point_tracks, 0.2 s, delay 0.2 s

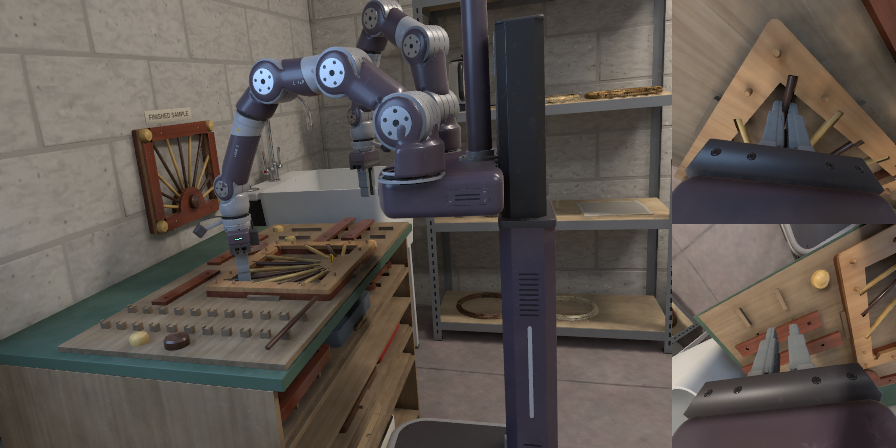R 95 -96 1618, 10 97 21, -56 23 -80, 17. L -221 128 1313, 10 97 23, -18 -21 96, 8. Base. Camera 435, -10 -97 -22
0: (363.1, 150.4, 1.593)
1: (370.1, 189.5, 1.633)
2: (363.7, 191.9, 1.603)
10: (236.6, 228.2, 1.286)
11: (243.6, 274.4, 1.327)
12: (243.9, 277.9, 1.300)
base: (0.000, 0.000, 0.000)

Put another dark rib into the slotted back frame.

0: (363.2, 150.4, 1.593)
1: (370.1, 189.5, 1.633)
2: (363.7, 191.8, 1.603)
10: (236.4, 227.5, 1.286)
11: (243.5, 272.9, 1.334)
12: (243.6, 278.3, 1.292)
